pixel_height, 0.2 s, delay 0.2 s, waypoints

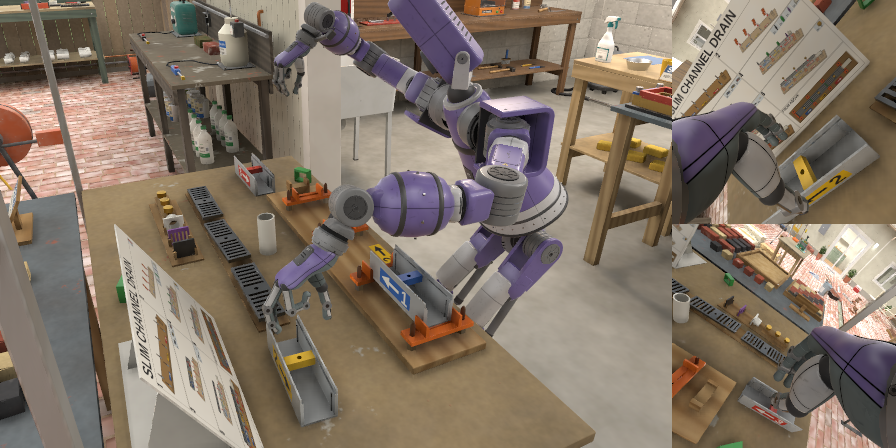R -135 411 1601, 0 100 0, -90 0 -44, 14, tips 15 32 124, 24 62 125, 7 61 125, -10 40 66. L -64 607 777, 8 97 -21, 94 0 34, 78, tips 15 0 125, 24 -93 125, 7 -93 125, -10 -40 66. Base. Camera 728, 0 47 88, 100 0 0

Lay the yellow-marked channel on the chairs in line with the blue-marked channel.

R290089317500500500499t499501500i500500500m500500500r500500500 L296335100497498499501t500500500i500500500m500501500r500499499 B500500500
